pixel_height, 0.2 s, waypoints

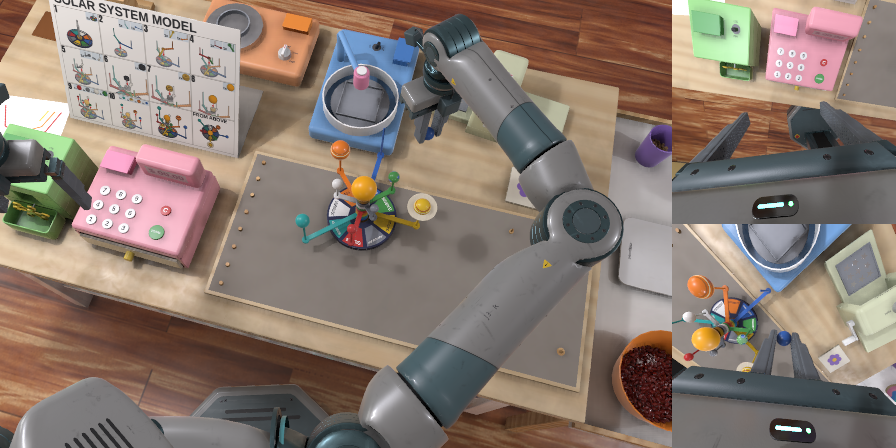R 173 977 585, 0 100 -1, 90 0 43, 26. L -494 873 390, 0 100 0, 100 0 4, 128. Base. Camera 1177, -1 93 37, 100 1 0

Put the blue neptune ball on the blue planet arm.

R393120189501519500474 L042201305500500500500 B500500500
